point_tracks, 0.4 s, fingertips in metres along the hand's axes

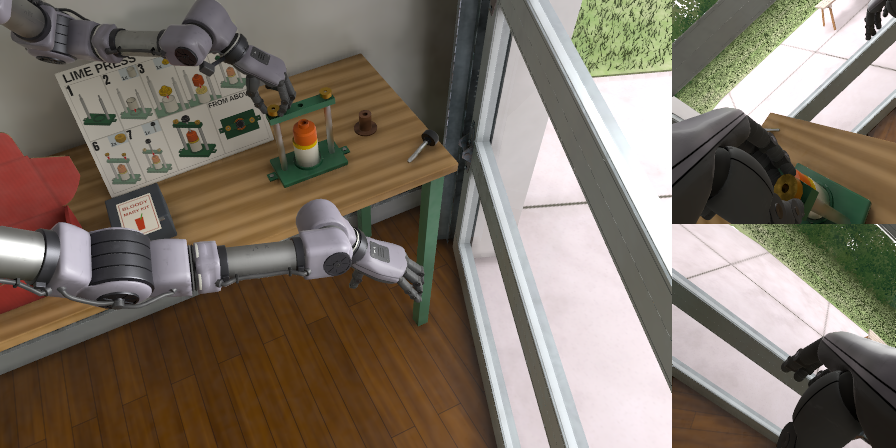R 93 109 1069, 7 63 77, 100 -7 -3, 96, tips 15 -12 123, 26 105 124, 5 106 125, -16 106 122, -40 102 103. L -137 -249 1211, 6 63 77, -99 -5 12, 20, tips 15 -29 124, 22 -64 125, 5 -64 125, -11 -40 59, -27 -38 54. Base. Camera 961, -7 -64 -77
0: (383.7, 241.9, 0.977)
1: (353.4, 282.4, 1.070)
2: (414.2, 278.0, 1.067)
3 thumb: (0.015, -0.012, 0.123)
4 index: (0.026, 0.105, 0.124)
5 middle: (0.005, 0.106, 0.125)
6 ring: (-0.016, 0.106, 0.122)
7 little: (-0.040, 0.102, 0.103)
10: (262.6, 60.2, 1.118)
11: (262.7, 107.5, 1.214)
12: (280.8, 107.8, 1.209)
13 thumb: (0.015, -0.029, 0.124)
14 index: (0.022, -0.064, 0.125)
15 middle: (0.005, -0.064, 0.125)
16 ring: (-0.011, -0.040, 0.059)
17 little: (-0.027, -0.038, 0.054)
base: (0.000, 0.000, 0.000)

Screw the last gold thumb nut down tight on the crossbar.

0: (383.6, 242.3, 0.976)
1: (353.4, 282.8, 1.070)
2: (414.2, 278.5, 1.067)
10: (262.3, 59.7, 1.120)
11: (268.7, 104.5, 1.219)
12: (274.7, 110.2, 1.206)
13 thumb: (0.016, -0.044, 0.119)
14 index: (0.021, -0.057, 0.123)
15 middle: (0.005, -0.056, 0.122)
16 ring: (-0.012, -0.042, 0.056)
17 little: (-0.027, -0.039, 0.052)
